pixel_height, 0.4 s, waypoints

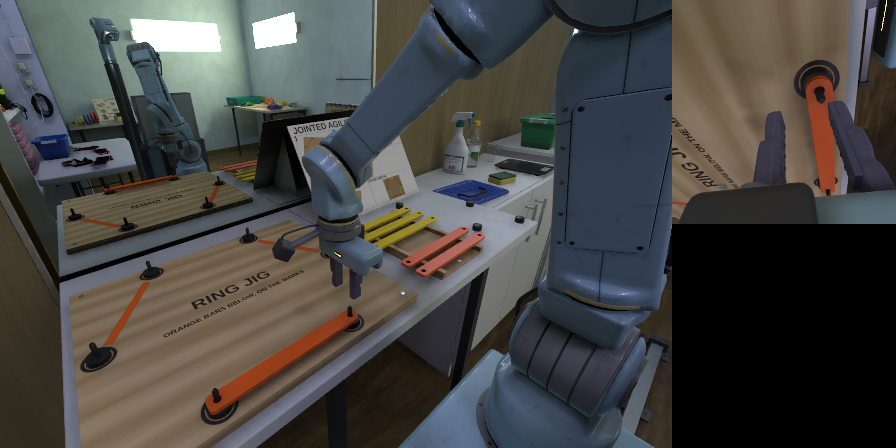R -4 317 427, -1 100 -2, 64 -1 -77, 33. Base. Camera 399, -1 44 90, 100 3 0

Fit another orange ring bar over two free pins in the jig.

R392244077500500500500 B500500500
